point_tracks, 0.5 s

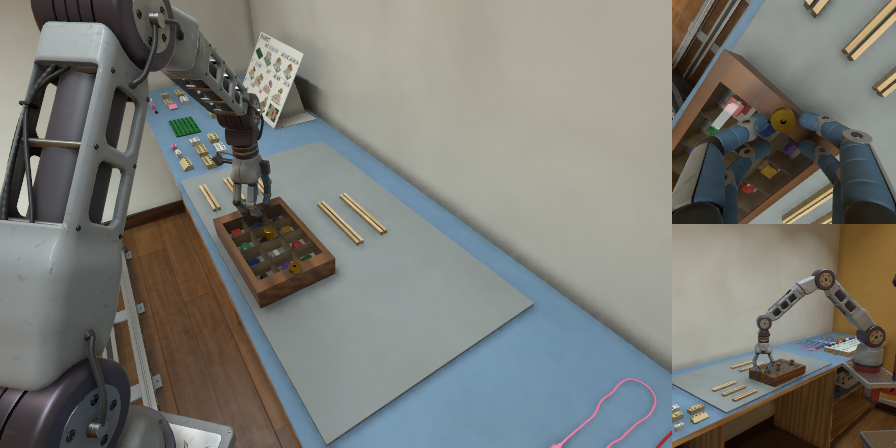R -207 -46 946, 0 78 63, 24 -61 75, 34, tips 18 -25 147, 18 25 146, -18 25 146, -18 -24 147. Base. Camera 1402, 0 -77 -63
0: (247.1, 163.8, 0.870)
1: (249.7, 211.1, 0.925)
2: (258.4, 199.0, 0.966)
3: (0.018, -0.025, 0.147)
4: (0.018, 0.025, 0.146)
5: (-0.018, 0.025, 0.146)
6: (-0.018, -0.024, 0.147)
base: (0.000, 0.000, 0.000)

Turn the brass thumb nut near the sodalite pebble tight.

0: (246.0, 159.9, 0.884)
1: (260.0, 204.6, 0.946)
2: (246.2, 197.0, 0.973)
6: (-0.018, -0.025, 0.147)
